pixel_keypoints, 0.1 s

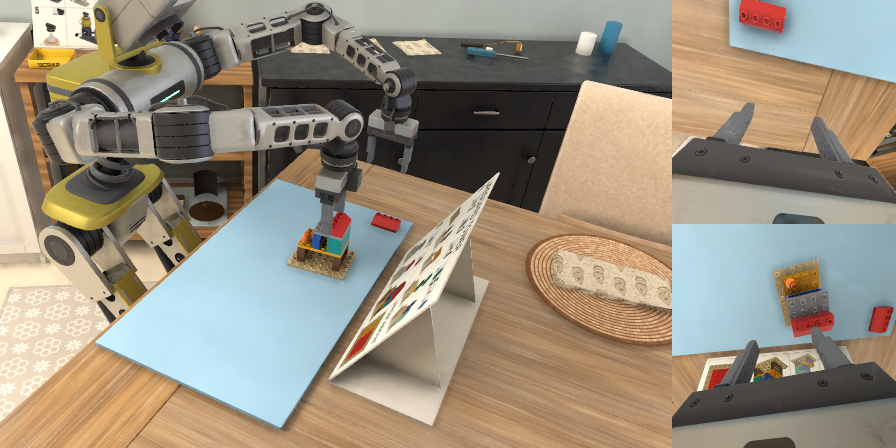R -6 -14 1183, -8 81 58, 31 -54 79, 73. L 127 -153 1486, -9 81 58, -89 -32 32, 80. Base. Camera 835, 8 -81 -58

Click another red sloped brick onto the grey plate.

R490431465477532466493492468 L558362478532419479570437479 B500500500
